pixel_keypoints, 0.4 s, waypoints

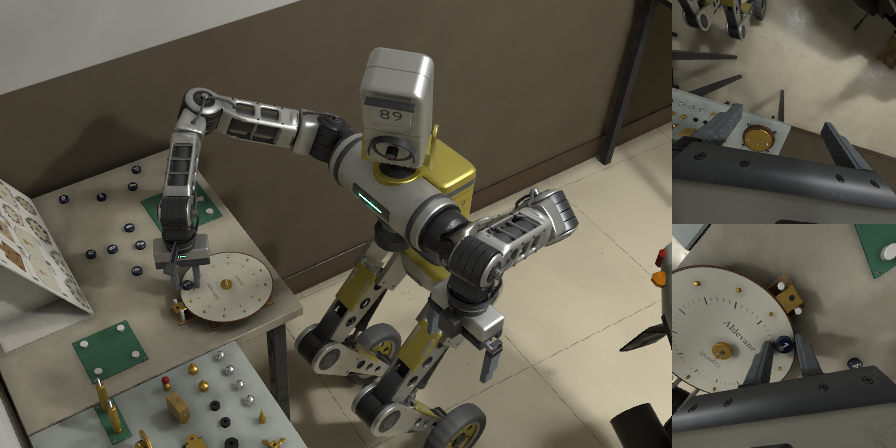R -320 125 1892, -1 71 70, -99 10 -11, 32. L 198 201 1410, -1 71 70, 62 55 -55, 110. Base. Camera 1469, 1 -71 -70

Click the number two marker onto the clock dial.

R344523497364580497337583497 L630614500 B500500500
